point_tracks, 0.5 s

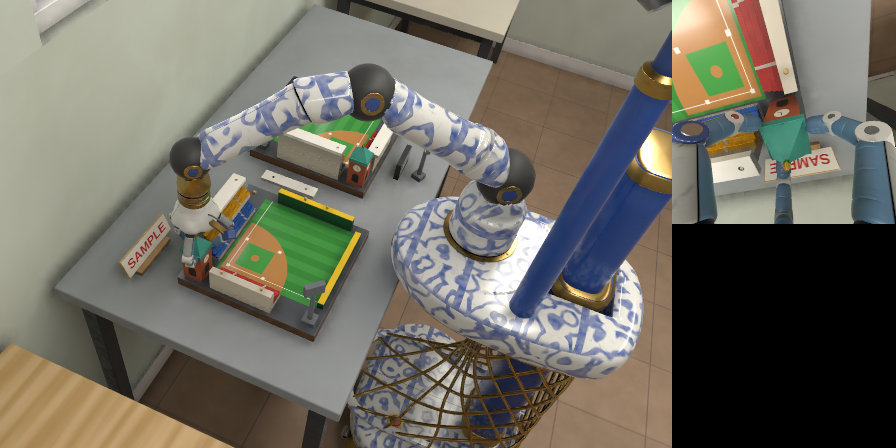R -281 48 1268, -12 65 75, -92 21 -33, 53, tips 0 -36 138, 29 17 136, -30 17 137. Base. Camera 1934, 12 -66 -74
0: (194.2, 207.6, 1.178)
1: (214.9, 242.7, 1.280)
2: (179.4, 250.8, 1.257)
3: (0.000, -0.036, 0.138)
4: (0.029, 0.017, 0.136)
5: (-0.030, 0.017, 0.137)
base: (0.000, 0.000, 0.000)

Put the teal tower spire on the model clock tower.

0: (194.0, 208.7, 1.180)
1: (211.1, 244.4, 1.280)
2: (183.0, 250.8, 1.261)
3: (0.000, -0.031, 0.137)
4: (0.024, 0.014, 0.135)
5: (-0.024, 0.013, 0.135)
